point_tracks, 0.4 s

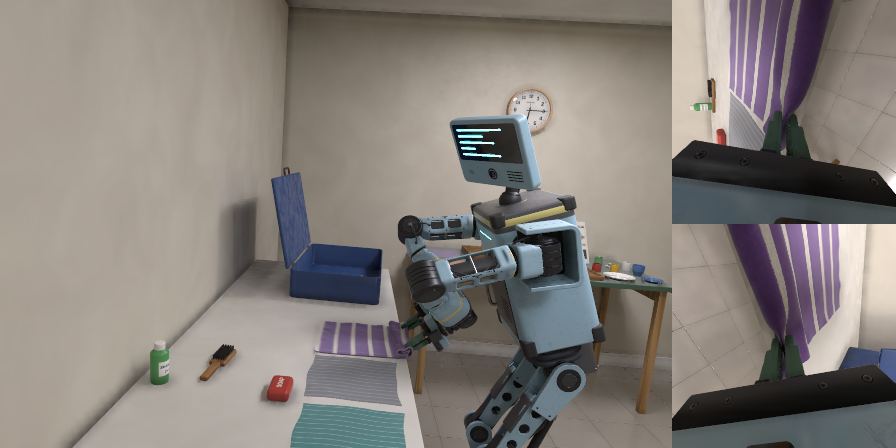R 256 382 1760, -81 57 16, -58 -81 -8, 6. L 245 411 1584, -82 56 14, 57 82 9, 8. Base. Camera 662, 6 -99 -16
0: (431.7, 309.1, 1.741)
1: (406.4, 329.3, 1.761)
2: (402.3, 323.7, 1.759)
10: (439.2, 327.5, 1.568)
11: (410.9, 349.8, 1.586)
12: (406.2, 343.1, 1.583)
base: (0.000, 0.000, 0.000)

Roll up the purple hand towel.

0: (434.9, 304.4, 1.737)
1: (412.7, 327.8, 1.757)
2: (408.9, 323.9, 1.756)
10: (442.1, 321.7, 1.563)
11: (417.9, 348.0, 1.583)
12: (413.6, 343.9, 1.582)
